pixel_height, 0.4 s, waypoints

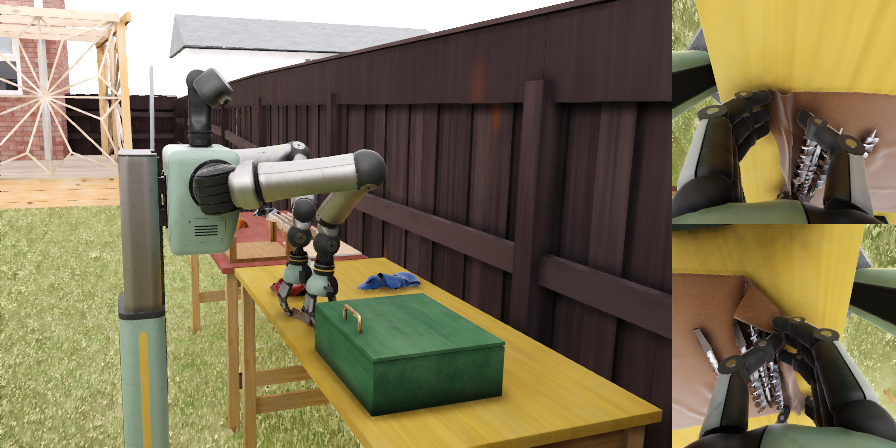R -42 602 1723, -9 100 -3, -95 -9 -30, 0, tips 0 -10 145, 23 -3 145, 0 6 149, -23 -2 144. L -116 616 1898, -3 100 0, 95 3 32, 30, tips 0 25 144, 23 -24 146, 0 -24 147, -23 -24 146. Base. Camera 634, 0 18 98, 100 -1 0

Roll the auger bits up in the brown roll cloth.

R318322033500500500501t500508496i500500500m500489495r500500500 L296308017500500501491t500496500i500505500m500504500r500505500 B500500500
